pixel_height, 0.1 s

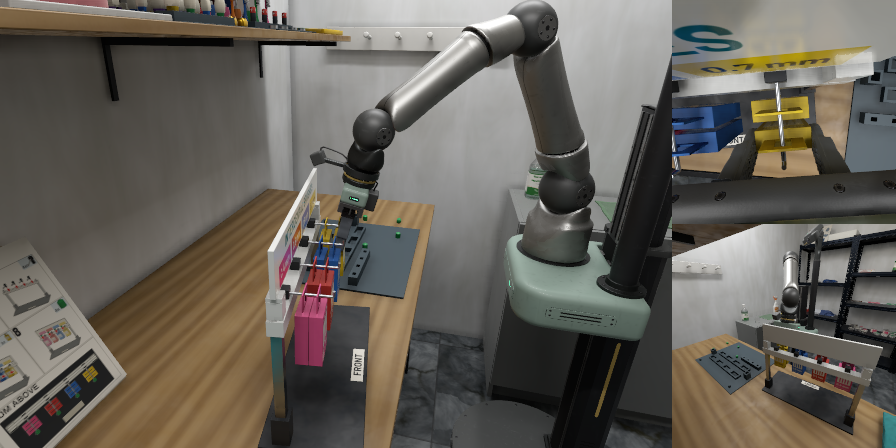R 14 360 801, -25 97 3, 10 0 100, 51. Base. Camera 573, 0 38 92, 100 -1 0

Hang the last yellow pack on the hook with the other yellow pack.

R337239208500500500513
